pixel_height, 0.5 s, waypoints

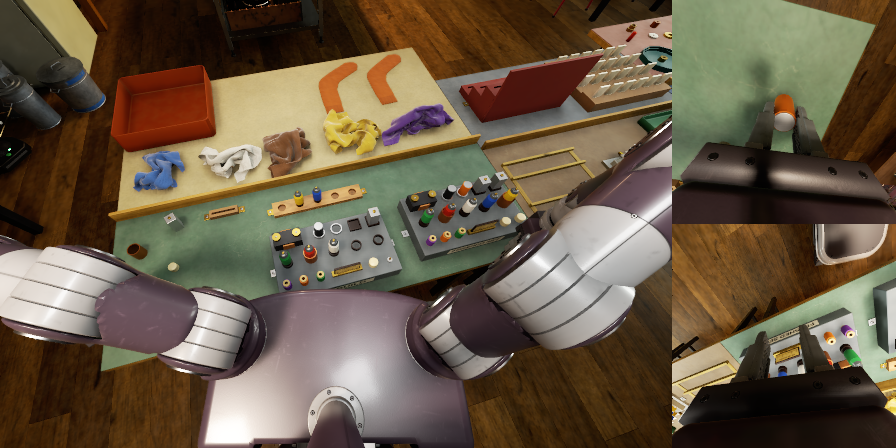R 451 634 264, 1 100 1, -100 1 -1, 41. L -582 807 144, 0 100 0, -96 0 -27, 28. Base. Head 0 62. Camera 866, 0 88 47, 100 0 0

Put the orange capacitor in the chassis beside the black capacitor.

R520249232500500500500 L172258102500500500473 B500500500 E500500
